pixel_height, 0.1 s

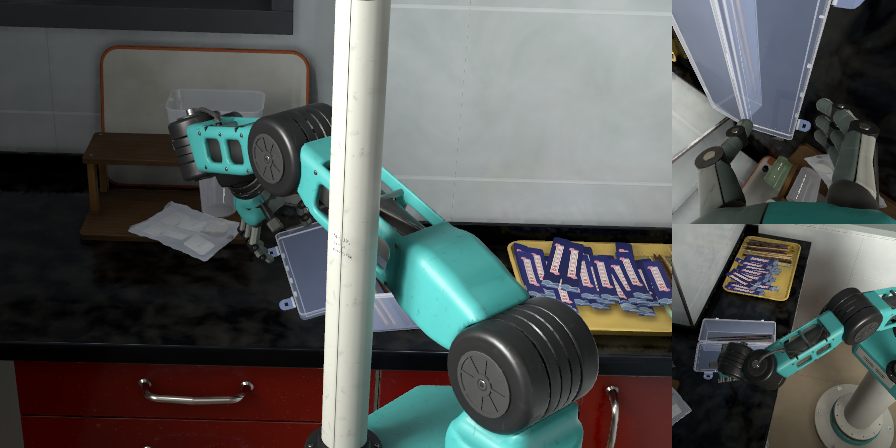R -57 823 1570, 39 85 36, -80 50 -32, 66, tips 0 -41 122, 19 40 123, 0 40 123, -19 40 123. Camera 924, 1 45 89, 100 -3 0

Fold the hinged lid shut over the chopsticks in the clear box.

R282238092499500499501t500499500i500500500m500500500r500500500
